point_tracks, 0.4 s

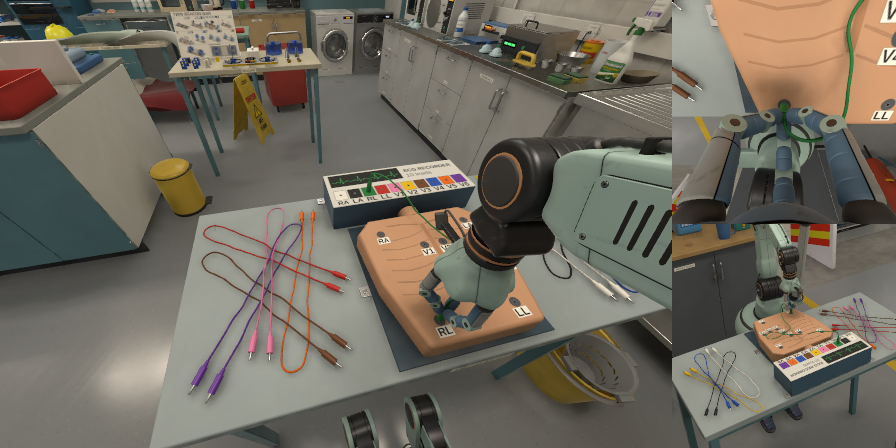R 179 137 400, -1 70 71, 95 22 -21, 3, tips 0 -11 146, 9 6 146, -6 3 145. Base. Head -13 46. Camera 484, 0 -70 -72
0: (477.3, 264.7, 0.315)
1: (439.0, 306.1, 0.403)
2: (453.8, 310.2, 0.398)
3: (0.000, -0.011, 0.146)
4: (0.009, 0.006, 0.146)
5: (-0.006, 0.003, 0.145)
base: (0.000, 0.000, 0.000)
head: (-0.225, 0.799)

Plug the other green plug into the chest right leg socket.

0: (472.6, 272.6, 0.326)
1: (437.1, 311.6, 0.413)
2: (449.8, 315.1, 0.409)
3: (0.000, -0.007, 0.144)
4: (0.003, 0.002, 0.142)
5: (0.000, 0.000, 0.142)
head: (-0.223, 0.799)
